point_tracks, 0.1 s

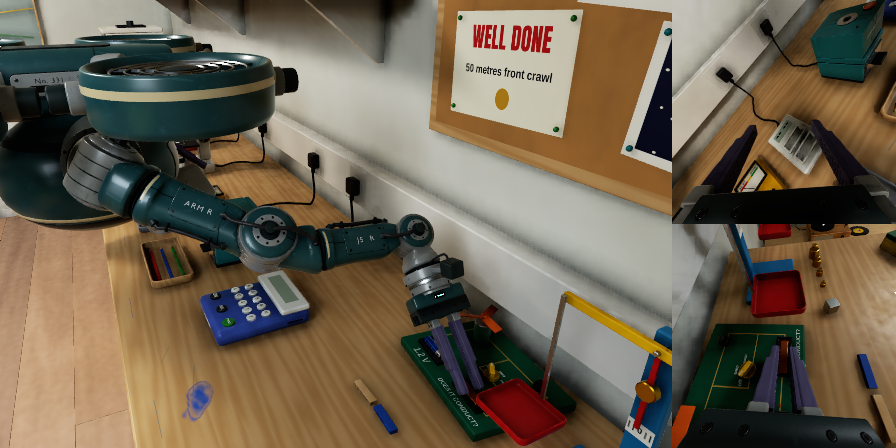R 189 226 708, 32 91 -28, -94 26 -23, 13. L -367 -124 1281, 83 52 19, -31 72 -61, 80. Camera 537, 0 -91 -41
0: (435.8, 301.9, 0.742)
1: (477.9, 378.1, 0.712)
2: (457.4, 386.0, 0.704)
10: (150.3, 149.4, 1.259)
11: (182.8, 188.1, 1.251)
12: (201.8, 162.3, 1.312)

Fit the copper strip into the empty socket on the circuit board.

0: (435.9, 301.9, 0.741)
1: (481.7, 376.7, 0.713)
2: (453.5, 387.5, 0.703)
